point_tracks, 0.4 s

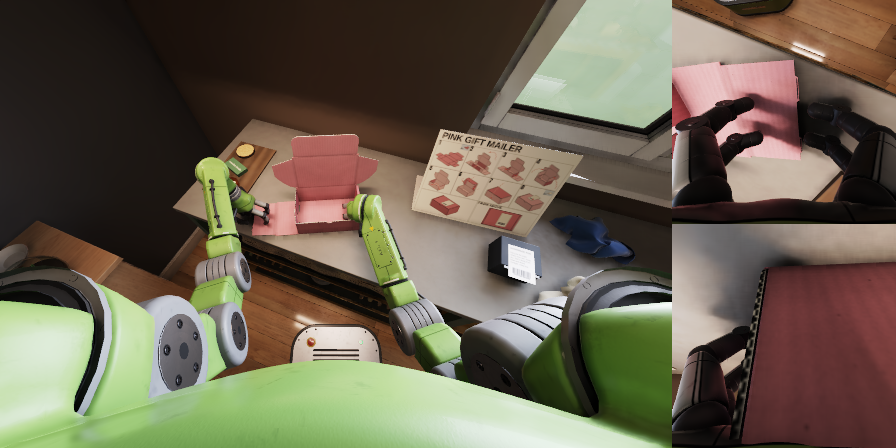R 79 -52 870, -3 -4 100, -100 6 -3, 5, tips 19 -16 129, 18 5 126, -18 5 129, -18 -16 128. L -299 -17 845, 21 51 84, -98 6 21, 55, tips 18 31 131, 18 -40 143, -18 -31 131, -18 31 130. Base. Head 0 60. Camera 745, 0 -50 -87
0: (359.7, 209.1, 0.750)
1: (358.5, 209.4, 0.870)
2: (352.1, 209.8, 0.869)
3: (0.019, -0.016, 0.129)
4: (0.018, 0.005, 0.126)
5: (-0.018, 0.005, 0.129)
6: (-0.018, -0.016, 0.128)
10: (237.6, 199.6, 0.745)
11: (246.8, 219.1, 0.853)
12: (264.8, 217.9, 0.838)
13: (0.018, 0.031, 0.131)
14: (0.018, -0.040, 0.143)
15: (-0.018, -0.031, 0.131)
16: (-0.018, 0.031, 0.130)
base: (0.000, 0.000, 0.000)
head: (0.002, 1.049)

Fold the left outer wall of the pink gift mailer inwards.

0: (359.6, 211.4, 0.761)
1: (357.7, 211.6, 0.882)
2: (352.6, 211.9, 0.881)
3: (0.019, -0.001, 0.121)
4: (0.018, -0.011, 0.116)
5: (-0.018, -0.018, 0.113)
6: (-0.018, 0.004, 0.116)
10: (237.9, 199.8, 0.751)
11: (247.7, 219.2, 0.858)
12: (264.4, 218.0, 0.843)
14: (0.018, -0.034, 0.133)
15: (-0.018, -0.030, 0.130)
16: (-0.018, 0.030, 0.130)
